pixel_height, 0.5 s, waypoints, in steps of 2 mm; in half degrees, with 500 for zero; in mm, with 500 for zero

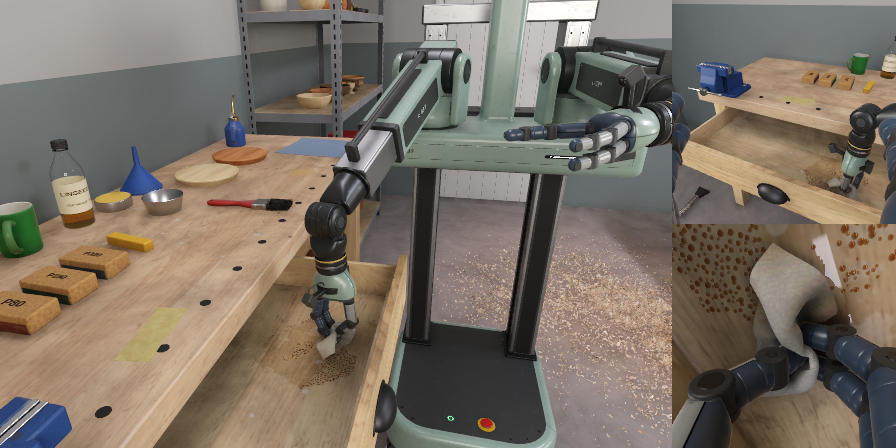R -3 555 738, 9 100 -2, -82 9 57, 0, tips 0 7 141, 12 16 144, -12 16 145. L 275 144 596, -98 10 -17, -16 5 99, 126, tips 0 75 145, 12 -74 147, -12 -74 147. Camera 1292, -1 39 92, 100 2 0

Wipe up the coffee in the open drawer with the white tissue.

R341364368498500494500t500517488i500485494m500482492 L544143573
